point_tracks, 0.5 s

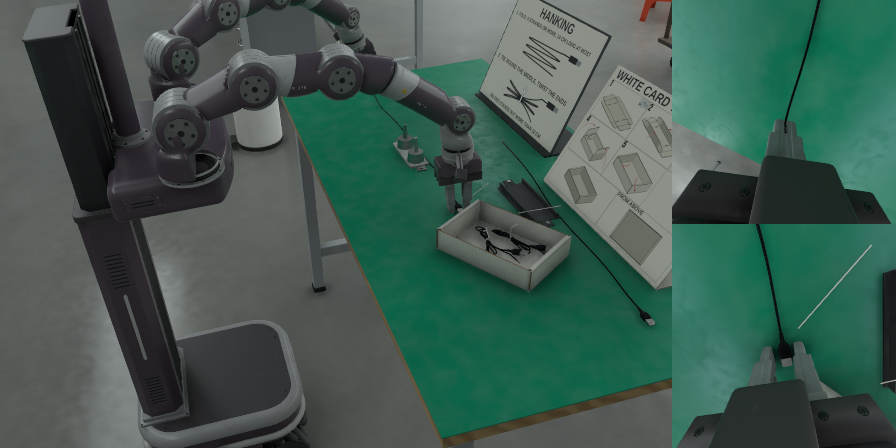R 276 -43 1489, 12 81 57, 99 -17 2, 25. L 93 -438 2019, 30 65 70, -88 47 -7, 2. Base. Camera 838, -7 -82 -56
0: (456.6, 157.9, 1.420)
1: (447.7, 205.7, 1.488)
2: (467.4, 202.4, 1.489)
10: (354.7, 46.5, 1.935)
11: (362.3, 81.1, 2.018)
12: (368.6, 77.9, 2.020)
base: (0.000, 0.000, 0.000)

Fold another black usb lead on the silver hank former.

0: (456.3, 159.7, 1.423)
1: (453.0, 206.4, 1.492)
2: (461.8, 204.9, 1.492)
10: (354.6, 46.4, 1.935)
11: (362.5, 80.9, 2.018)
12: (368.2, 77.9, 2.019)
